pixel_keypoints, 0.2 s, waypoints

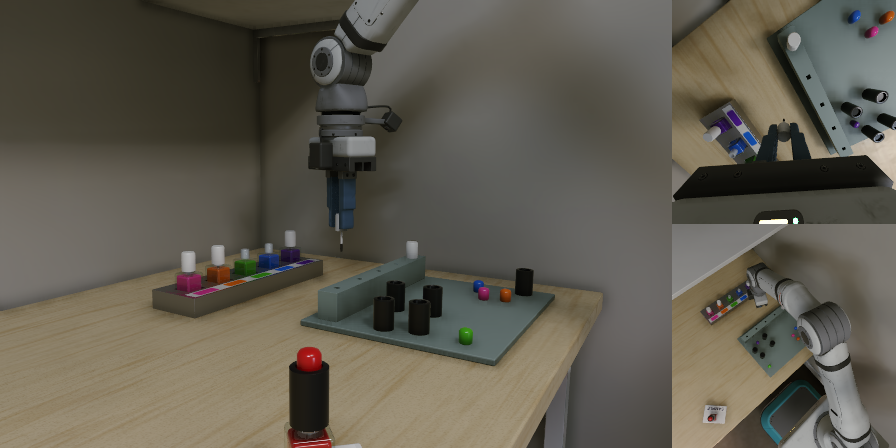R 7 -6 850, 0 99 14, 54 12 -83, 17. Camera 225, 1 -99 -14

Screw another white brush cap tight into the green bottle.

R475366501471487492480489511
